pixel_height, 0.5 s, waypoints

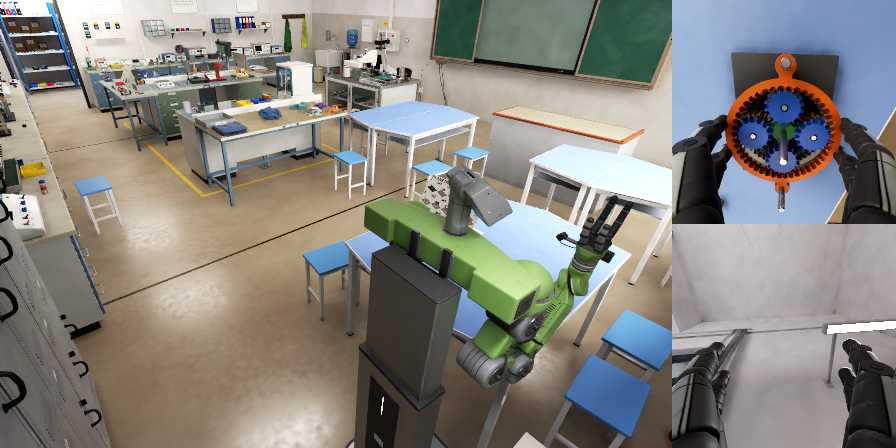R 704 470 837, -2 -99 -12, -77 9 -63, 126, tips 18 -74 147, 18 74 147, -18 74 147, -18 -74 147. L 347 1169 1637, 0 100 -1, -77 0 -64, 120, tips 18 68 148, 18 -68 147, -18 -67 147, -18 66 148. Base. Camera 1233, 0 51 86, 100 0 0

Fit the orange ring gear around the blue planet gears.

R609213763500500500500t500500500i500500500m500500500r500500500 L399254060501500500507t500504500i500497500m500496500r500504500 B499500501
